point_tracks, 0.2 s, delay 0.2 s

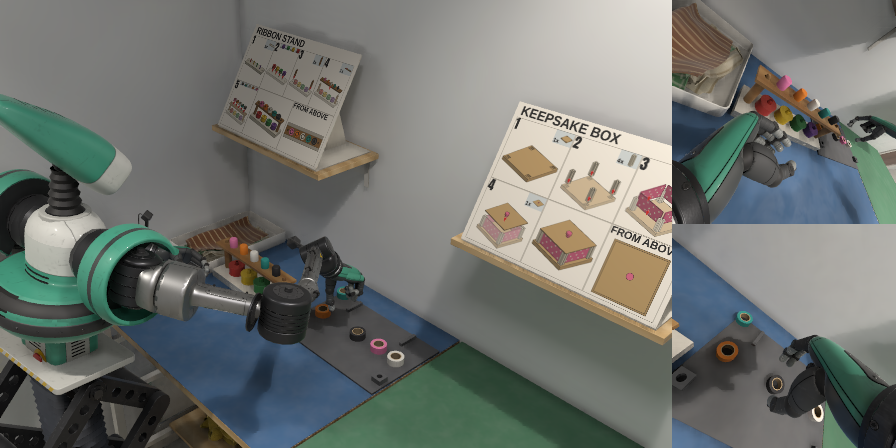R 15 194 1872, -2 88 48, 70 -33 63, 56, tips 15 12 125, 24 82 125, 6 82 125, -10 41 66, -21 39 59. L -374 130 2032, 71 53 -47, -61 11 -79, 22, tips 15 -28 124, 21 -66 126, 4 -66 125, -13 -66 122, -27 -68 109. Base. Camera 1165, 1 -88 -47
0: (342.0, 259.3, 1.814)
1: (330.3, 305.7, 1.848)
2: (351.2, 293.9, 1.896)
3: (0.015, 0.012, 0.125)
4: (0.024, 0.082, 0.125)
5: (0.006, 0.082, 0.125)
6: (-0.010, 0.041, 0.066)
7: (-0.021, 0.039, 0.059)
10: (172.7, 246.4, 2.088)
11: (193.2, 271.6, 2.015)
12: (204.7, 269.0, 2.048)
13: (0.015, -0.028, 0.124)
14: (0.021, -0.066, 0.126)
15: (0.004, -0.066, 0.125)
16: (-0.013, -0.066, 0.122)
17: (-0.027, -0.068, 0.109)
base: (0.000, 0.000, 0.000)

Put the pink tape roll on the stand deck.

0: (369.9, 280.2, 1.789)
1: (357.4, 326.8, 1.824)
2: (378.3, 314.4, 1.871)
4: (0.024, 0.083, 0.125)
10: (172.7, 246.5, 2.088)
11: (193.2, 271.7, 2.015)
12: (204.8, 269.1, 2.048)
14: (0.021, -0.065, 0.125)
